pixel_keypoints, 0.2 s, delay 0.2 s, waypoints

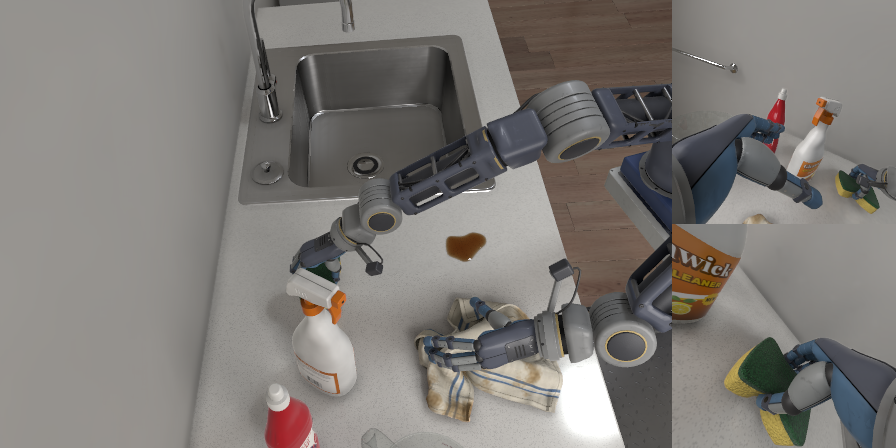R -36 108 1167, -3 67 74, -100 1 -5, 41, tips 14 10 105, 17 63 105, 4 64 105, -11 65 102. L 167 141 874, -62 -20 76, 72 -53 45, 81, tips 13 10 103, 18 -89 104, 3 -90 105, -10 -90 102. Camera 2028, -9 -65 -75

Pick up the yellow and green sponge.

R506503505514566504491567505t500515498i500491499m500494499r501492500 L687692501638616500593679500t500500500i500500500m500499500r500500500
